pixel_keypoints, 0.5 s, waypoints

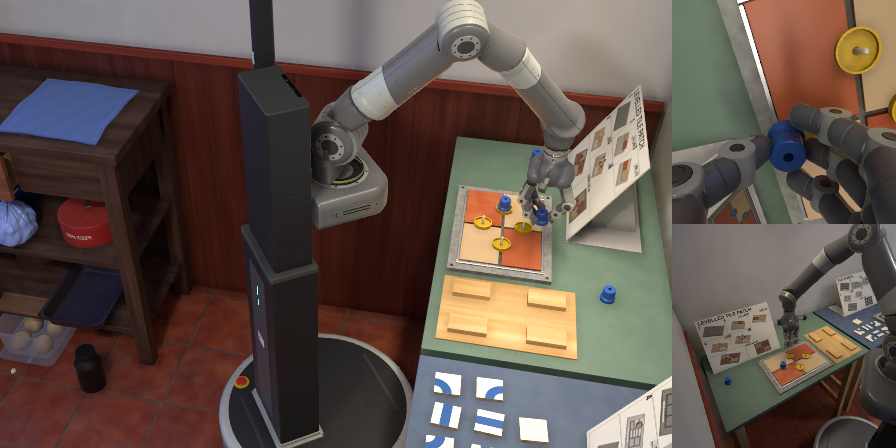R 531 -30 2090, 0 78 63, -87 -31 38, 24, tips 0 -22 175, 30 13 176, 0 25 179, -30 14 176. Base. Camera 1390, 1 -78 -63

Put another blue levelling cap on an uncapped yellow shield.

R697420515694476519683476511t500505499i500501500m500490497r500501500 B500500500
